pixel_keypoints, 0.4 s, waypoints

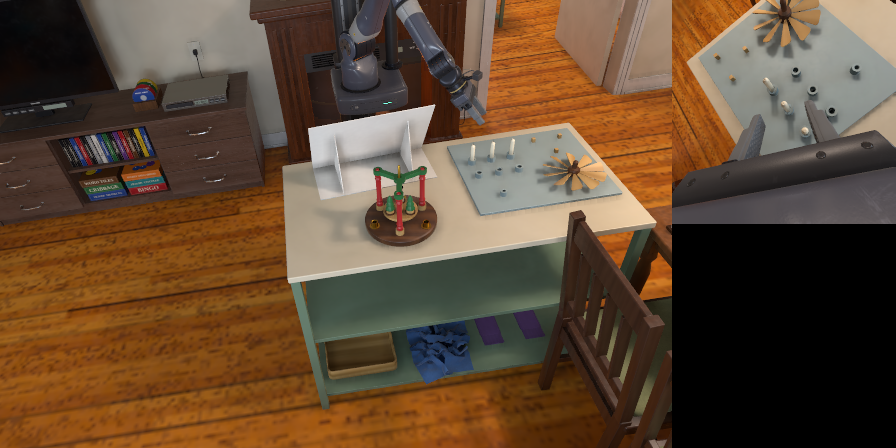R 488 -362 1705, 67 66 34, -30 66 -69, 54. Base. Camera 1112, -11 -74 -67

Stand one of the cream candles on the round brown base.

R634342540654371538653387540 B500500500
